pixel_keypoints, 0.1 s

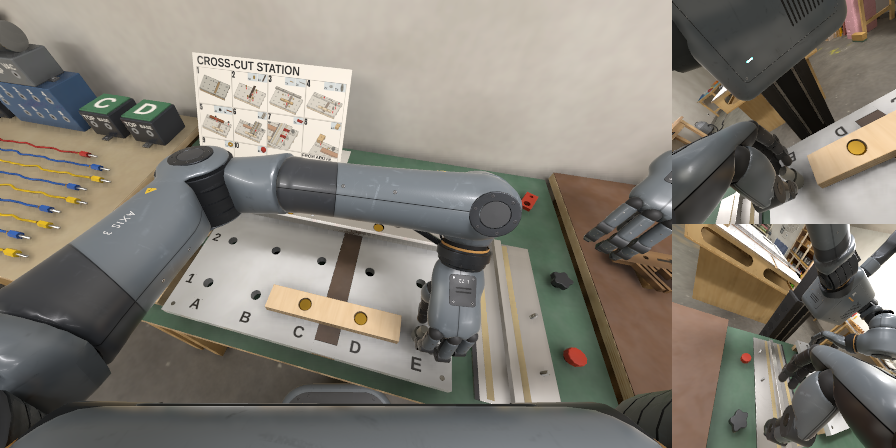R 472 22 432, -1 60 80, -76 52 -40, 53, tips 17 12 124, 27 81 125, 6 81 125, -16 81 121. L 143 169 421, -4 61 79, 9 -78 62, 20, tips 16 -29 124, 25 -67 125, 6 -64 124, -14 -59 121. Base. Head 0 53. Camera 533, 0 -60 -80

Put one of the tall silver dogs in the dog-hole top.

R858441499t500500500i500500500m500500500r500500500 L623581371586611411591661390t500507500i500494500m500493500r499491500 B500500500 E501500
